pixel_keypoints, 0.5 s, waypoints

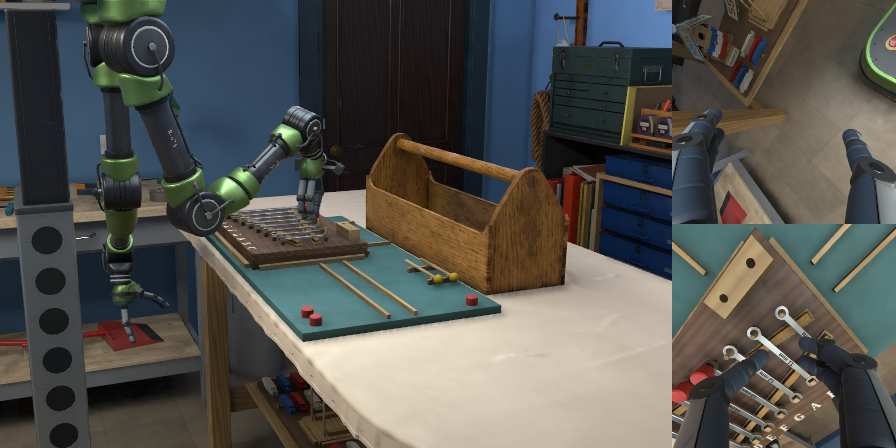R -60 -31 2039, -1 98 19, -33 18 -93, 32, tips 0 -25 146, 12 24 147, -12 24 147. L -572 296 2459, 50 77 41, -52 64 -57, 126, tips 0 75 145, 12 -74 147, -12 -74 147. Base. Camera 1528, 0 -97 -23

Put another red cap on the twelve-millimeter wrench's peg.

R474444393480519397467525392t500500500i500500500m500501500 L289600500 B500500500
